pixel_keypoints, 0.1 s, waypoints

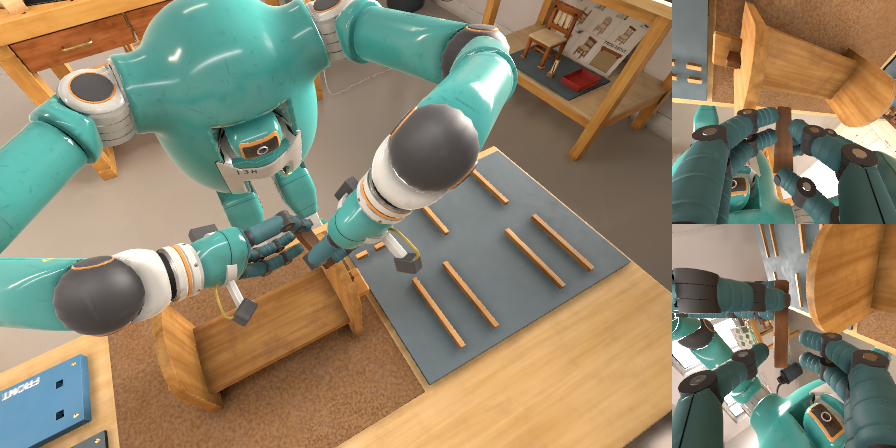R -57 17 485, 71 -22 67, -46 59 67, 28, tips 0 -23 146, 12 22 147, -12 22 146. L -13 41 477, -41 45 80, -68 44 -59, 9, tips 0 13 145, 12 -13 146, -12 -13 146. Base. Camera 1445, -8 -57 -81

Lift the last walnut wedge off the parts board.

R380550498465504504454525494t500505500i500495500m500496500 L530482500484549505494538495t500474486i500523489m500524487 B500501500
